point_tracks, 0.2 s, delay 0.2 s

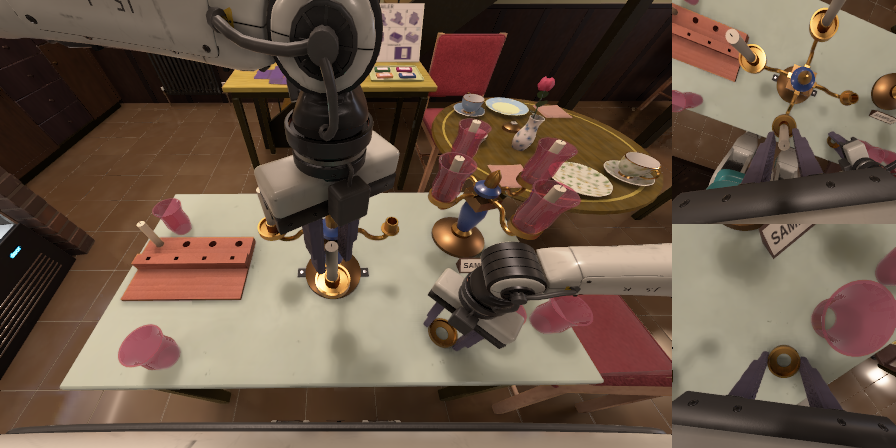R 228 228 514, 0 65 76, 71 53 -45, 57. L -6 46 345, 0 64 77, 87 -38 32, 31. Base. Head 0 50. Camera 553, 0 -64 -77
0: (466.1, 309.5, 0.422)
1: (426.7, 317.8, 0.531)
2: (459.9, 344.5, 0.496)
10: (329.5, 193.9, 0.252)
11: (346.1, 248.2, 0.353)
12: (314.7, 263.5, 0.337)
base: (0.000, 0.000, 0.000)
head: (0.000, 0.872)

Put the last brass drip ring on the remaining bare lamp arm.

0: (466.1, 309.5, 0.422)
1: (427.7, 318.6, 0.530)
2: (458.7, 343.6, 0.497)
10: (328.7, 172.3, 0.230)
11: (346.8, 236.6, 0.331)
12: (313.2, 252.5, 0.315)
